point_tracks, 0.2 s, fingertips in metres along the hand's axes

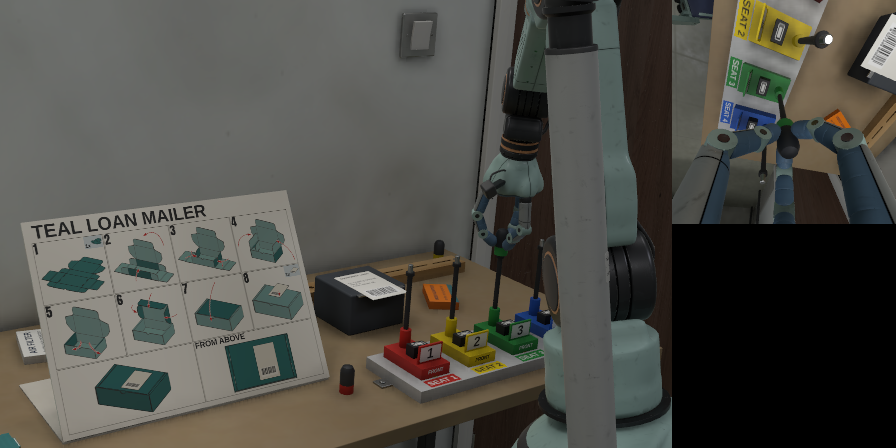R 275 26 1672, -8 91 41, -41 -40 82, 15, tips 0 -12 144, 15 8 144, -14 9 145. Base. Camera 702, 5 -95 -30
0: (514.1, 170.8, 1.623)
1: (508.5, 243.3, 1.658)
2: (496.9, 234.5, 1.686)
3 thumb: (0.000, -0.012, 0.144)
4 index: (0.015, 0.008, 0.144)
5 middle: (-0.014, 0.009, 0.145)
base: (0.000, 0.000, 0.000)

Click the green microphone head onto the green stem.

0: (513.2, 178.2, 1.627)
1: (505.4, 248.8, 1.667)
2: (498.6, 243.5, 1.684)
3 thumb: (0.000, 0.006, 0.134)
4 index: (-0.011, -0.006, 0.127)
5 middle: (0.012, -0.006, 0.127)
